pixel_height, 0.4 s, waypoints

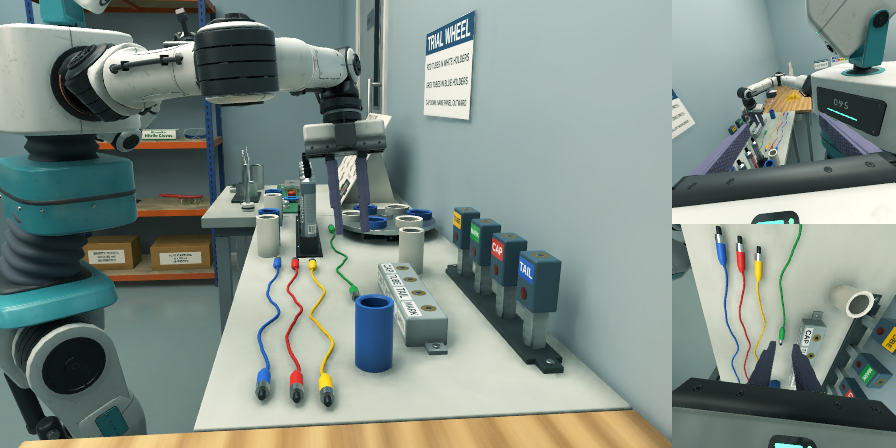R 25 196 803, 9 96 -27, 100 -7 6, 30. L -318 -89 1213, 30 22 -93, -95 5 -29, 128. Camera 306, 0 23 97, 100 0 0

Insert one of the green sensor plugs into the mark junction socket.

R354287014491497508500 L194060395
